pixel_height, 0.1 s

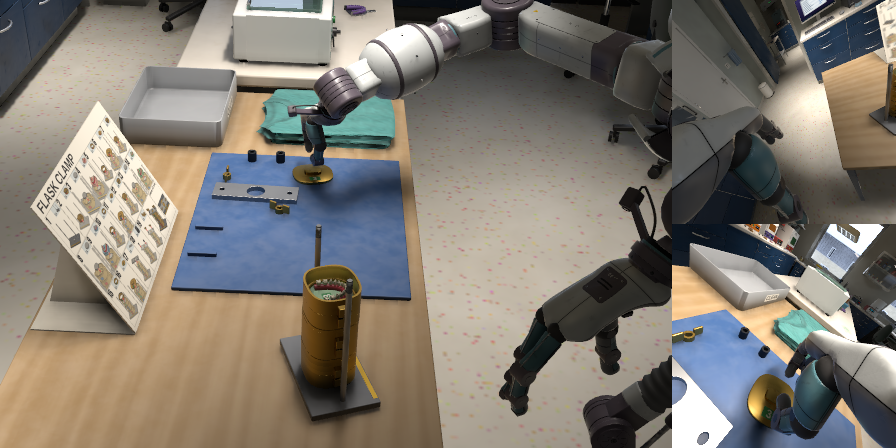R -17 956 1773, -2 100 3, -22 -3 97, 17, tips 24 32 133, 26 85 135, 8 54 93. L 302 697 757, -1 100 0, 91 1 41, 119, tips 22 14 152, 30 -130 154, 6 -130 154. Base. Camera 1019, 2 54 84, 100 -4 0

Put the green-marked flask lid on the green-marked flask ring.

R311164043500502499501t500500500i499500499m500500500 L562376322 B500500500
